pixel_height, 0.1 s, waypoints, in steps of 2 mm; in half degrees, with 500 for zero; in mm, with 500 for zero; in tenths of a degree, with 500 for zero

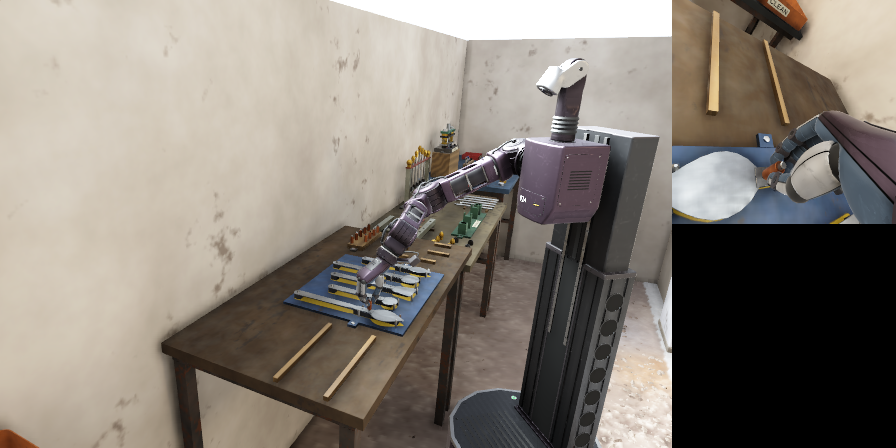R 98 587 1086, 0 100 0, -92 -1 -39, 3, tips 12 31 104, 20 49 105, 6 45 105, -9 36 47, -18 35 43. Base. Camera 1462, 0 32 95, 100 -1 0

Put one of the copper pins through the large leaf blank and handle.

R369300437500500499497t501503499i499498499m500499499r500500500l501499501 B500500500
